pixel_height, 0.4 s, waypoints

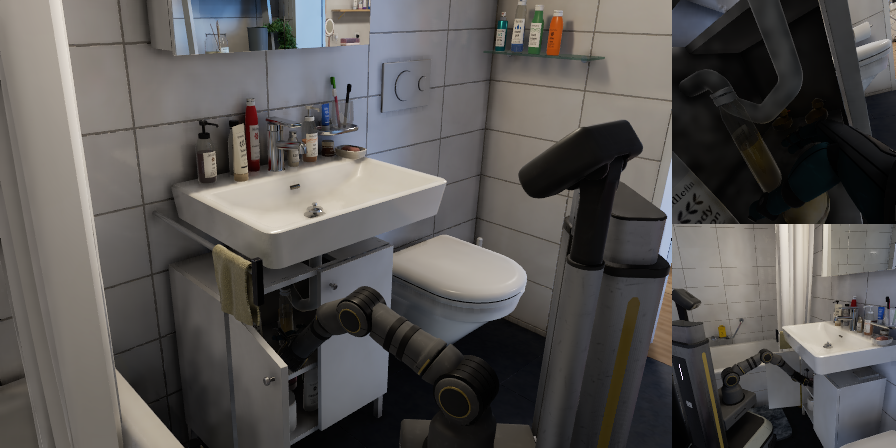R -136 895 1434, -58 38 72, 78 0 63, 73, tips 13 -3 105, 18 82 106, 3 83 106. Camera 981, 0 36 93, 100 0 0

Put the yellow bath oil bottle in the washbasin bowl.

R294330068497505497501t500499500i500500500m500500500
